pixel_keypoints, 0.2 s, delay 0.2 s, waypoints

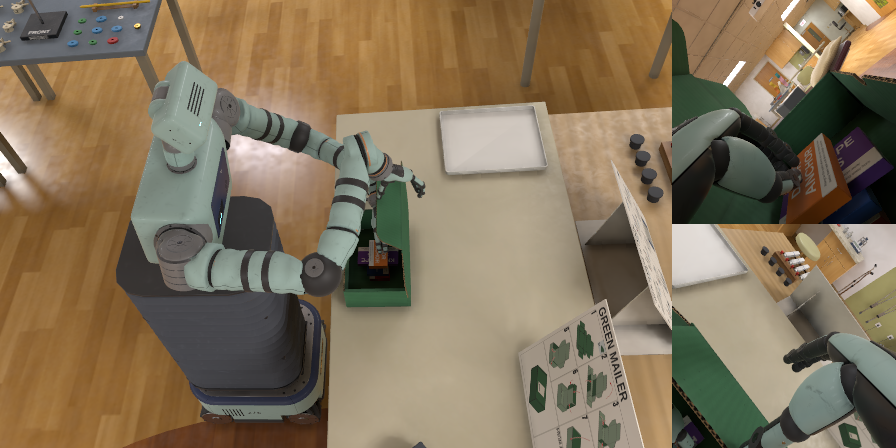R 150 -73 1551, 2 60 80, 99 -11 6, 81, tips 12 -7 104, 18 89 104, 3 90 105. L 123 64 1744, 13 91 39, 0 -39 92, 2, tips 13 -35 103, 17 -50 105, 3 -49 105. Base. Camera 1519, -11 -59 -80

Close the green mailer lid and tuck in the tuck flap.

R536423526518474525552467524t500516502i500500500m500501500 L540477504544531513545544495t502534503i500500499m500500500 B500499501
